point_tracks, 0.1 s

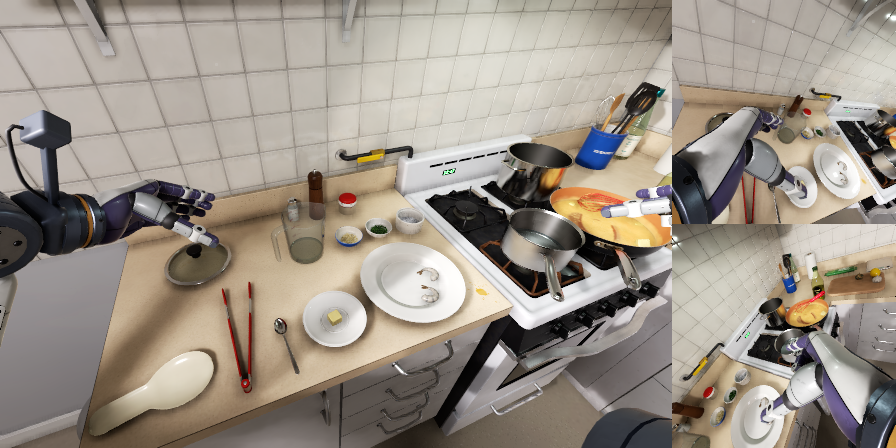R 395 -29 389, -47 1 88, 86 -23 46, 71, tips 15 -12 123, 16 105 124, 6 44 80, -10 39 72, -21 38 69. L -191 -9 434, 77 27 58, 38 53 -76, 96, tips 15 12 123, 21 -106 124, 4 -106 125, -13 -107 122, -28 -104 102. Base. Camera 618, 0 -78 -63
0: (799.9, 191.7, 0.284)
1: (617.1, 208.2, 0.368)
2: (643.7, 194.4, 0.410)
3: (0.015, -0.012, 0.123)
4: (0.016, 0.105, 0.124)
5: (0.006, 0.044, 0.080)
6: (-0.010, 0.039, 0.072)
7: (-0.021, 0.038, 0.069)
10: (108.6, 189.3, 0.365)
11: (208.7, 239.0, 0.390)
12: (205.1, 198.5, 0.478)
13: (0.015, 0.012, 0.123)
14: (0.021, -0.106, 0.124)
15: (0.004, -0.106, 0.125)
16: (-0.013, -0.107, 0.122)
17: (-0.028, -0.104, 0.102)
base: (0.000, 0.000, 0.000)

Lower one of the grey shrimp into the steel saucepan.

0: (799.8, 191.6, 0.284)
1: (617.0, 208.1, 0.368)
2: (643.7, 194.3, 0.411)
4: (0.015, 0.106, 0.124)
5: (0.006, 0.043, 0.075)
6: (-0.010, 0.040, 0.068)
7: (-0.021, 0.038, 0.061)
10: (108.7, 189.3, 0.365)
11: (208.8, 239.0, 0.390)
12: (205.2, 198.5, 0.478)
